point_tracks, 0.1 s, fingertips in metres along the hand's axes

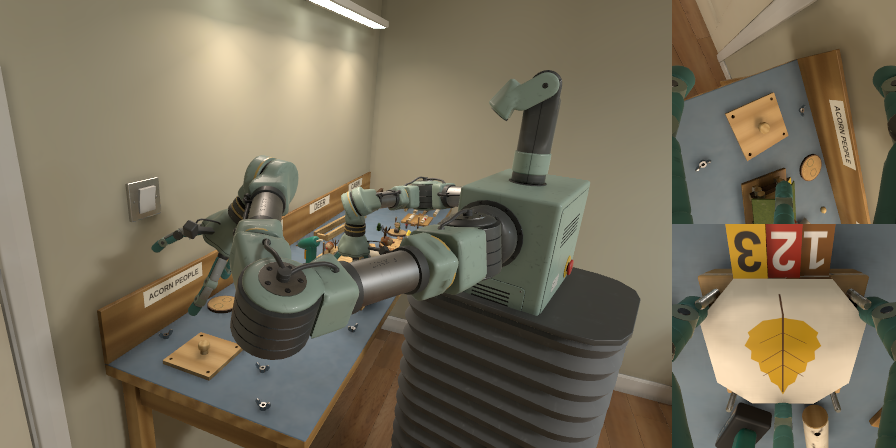R 45 168 1239, -5 95 32, -80 15 -58, 127, tips 0 -72 148, 61 35 148, -62 35 148. L -261 94 780, -65 70 31, -75 -65 -11, 142, tips 0 82 147, 71 -41 147, -71 -41 147. Base. Camera 597, 5 -95 -31
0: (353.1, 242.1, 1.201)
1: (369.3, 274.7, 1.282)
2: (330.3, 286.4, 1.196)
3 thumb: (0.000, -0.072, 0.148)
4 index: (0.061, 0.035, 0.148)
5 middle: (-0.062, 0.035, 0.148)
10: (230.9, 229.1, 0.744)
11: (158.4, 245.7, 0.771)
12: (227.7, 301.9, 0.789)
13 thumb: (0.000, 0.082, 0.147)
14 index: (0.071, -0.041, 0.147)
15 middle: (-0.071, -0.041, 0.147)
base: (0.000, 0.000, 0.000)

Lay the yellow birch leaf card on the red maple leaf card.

0: (353.1, 242.3, 1.201)
1: (367.5, 275.4, 1.278)
2: (332.3, 286.0, 1.201)
3 thumb: (0.000, -0.070, 0.149)
4 index: (0.058, 0.034, 0.149)
5 middle: (-0.058, 0.033, 0.149)
10: (233.5, 225.8, 0.754)
11: (164.1, 244.7, 0.781)
12: (227.9, 295.9, 0.799)
13 thumb: (0.000, 0.070, 0.147)
14 index: (0.060, -0.035, 0.147)
15 middle: (-0.060, -0.035, 0.147)
